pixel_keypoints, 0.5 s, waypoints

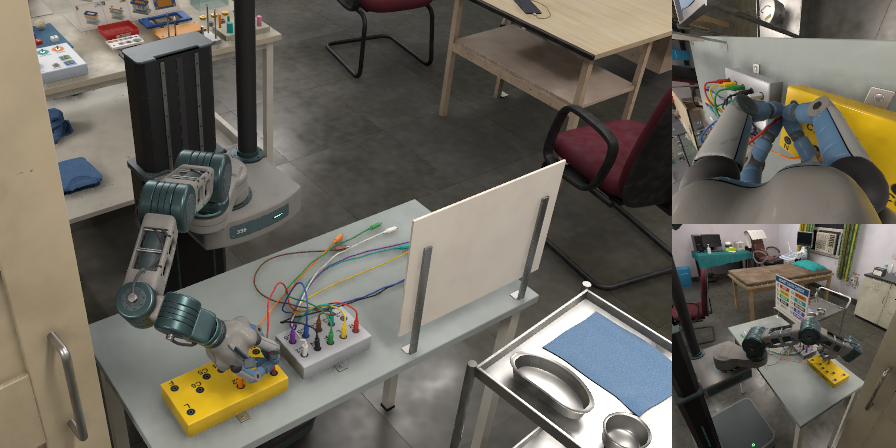R -141 280 1641, 56 43 71, -83 32 46, 4, tips 0 -14 156, 9 0 155, 0 10 155, -15 0 156. Base. Camera 1289, 5 -80 -60

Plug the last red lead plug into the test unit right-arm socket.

R398678501439705502432708500t500507497i492500496m500491495r511500494 B500500500
